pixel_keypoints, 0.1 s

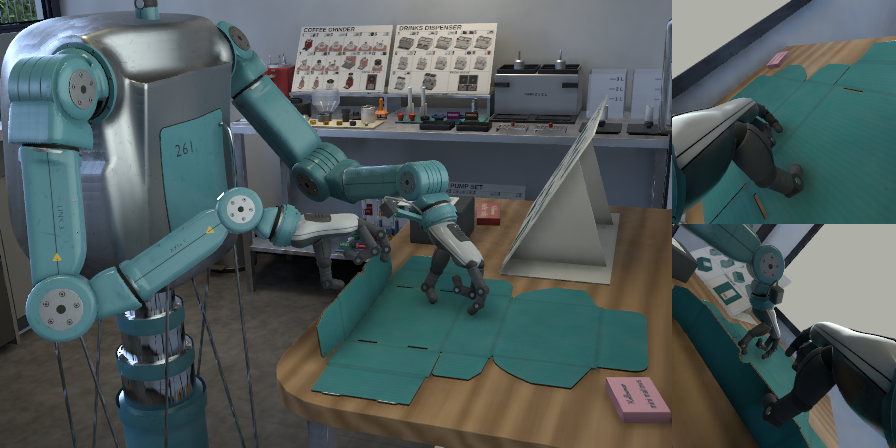R 46 75 1214, 53 79 30, 84 -53 -9, 47, tips 15 2 115, 15 84 116, 6 43 74. L 190 136 1272, -13 98 11, -75 -17 64, 39, tips 15 -10 114, 15 -84 116, 6 -43 74. Base. Camera 539, -5 -95 -31

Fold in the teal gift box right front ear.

R479505472502613473536585474t500506500i500500500m500500501 L624527505597627506629641504t497500501i500500500m500500500 B500500500
